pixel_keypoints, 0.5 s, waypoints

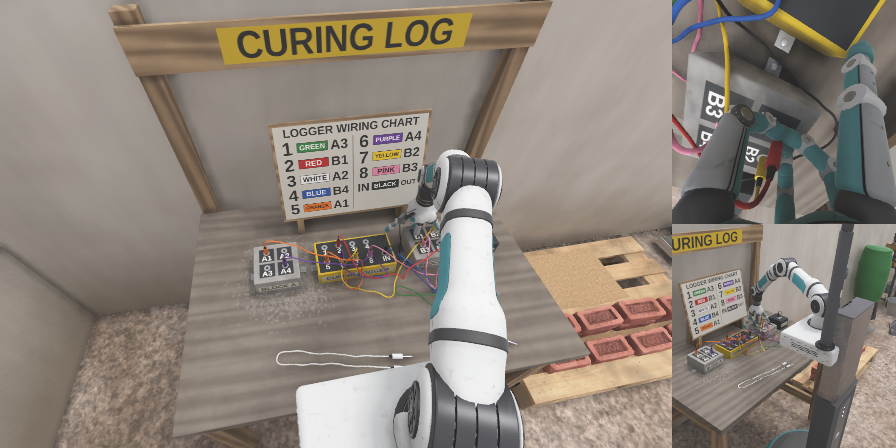R 289 21 1147, 1 64 77, 31 -73 61, 0, tips 0 -11 132, 100 -32 140, 5 -1 133, -2 7 135, -95 -31 142. Base. Camera 976, 0 -64 -76

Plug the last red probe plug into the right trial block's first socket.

R586474501579511501580505501t500508493i504499497m495497493r504491490l500500499 B500500500
